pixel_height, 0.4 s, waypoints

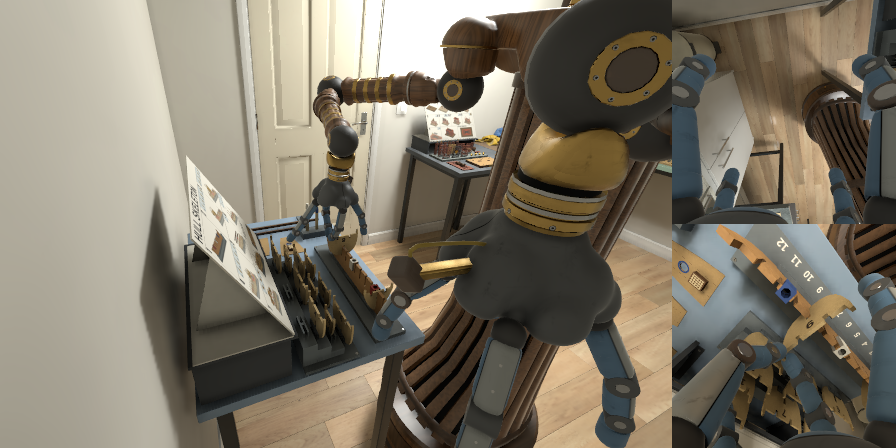R 2 500 832, -9 100 -4, 40 0 -92, 0, tips 0 -9 178, 115 0 177, 0 9 178, -124 0 174. L 161 287 214, 0 100 0, -87 0 50, 195, tips 0 110 179, 110 0 179, 0 -110 179, -110 0 179. Base. Camera 645, 2 49 87, 100 -4 0

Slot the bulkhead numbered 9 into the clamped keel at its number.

R329236135500500500501t500514491i500500500m500480486r495500497 L480371358 B500500500
